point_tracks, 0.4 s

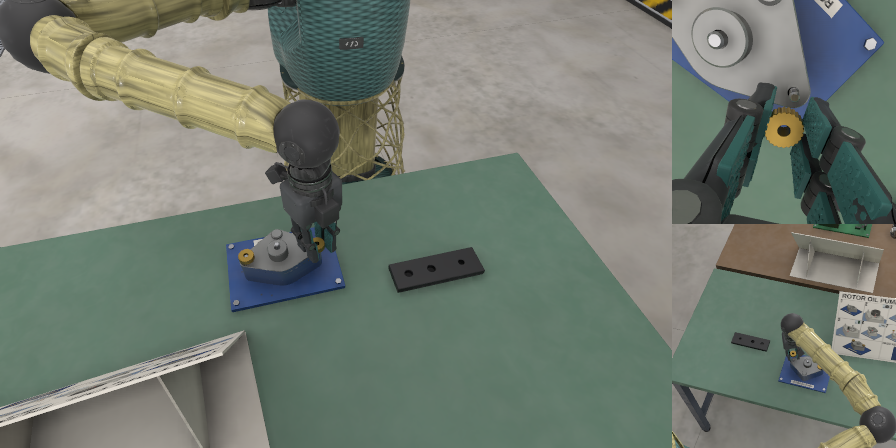R -34 31 707, 2 64 77, 80 -47 37, 24. Camera 664, -2 -63 -78
0: (310.9, 192.7, 0.614)
1: (305.0, 247.1, 0.699)
2: (325.8, 234.7, 0.715)

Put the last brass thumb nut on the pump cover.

0: (310.0, 190.0, 0.618)
1: (305.6, 243.6, 0.703)
2: (323.7, 232.9, 0.718)
